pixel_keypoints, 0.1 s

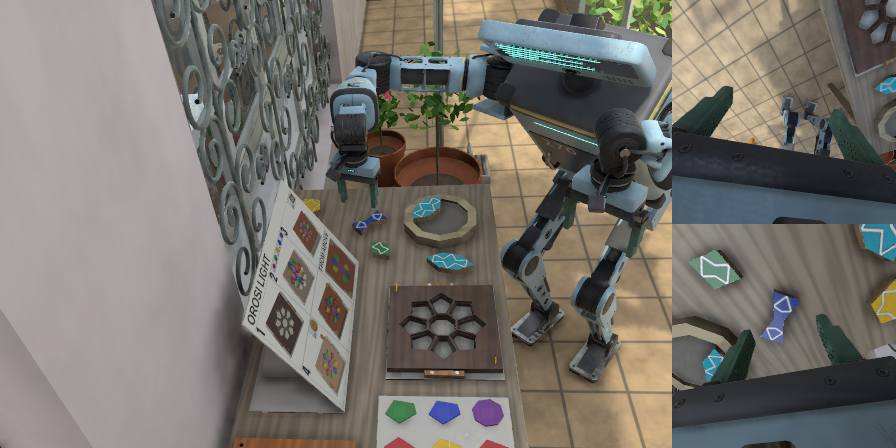R 58 -61 1602, 11 75 65, -91 -18 37, 71. L 474 20 1152, 11 76 64, -69 -41 60, 110. Base. Camera 1085, -11 -76 -64

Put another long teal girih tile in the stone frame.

R495410500519471503484465498 L771435500728493500795538500 B500500500
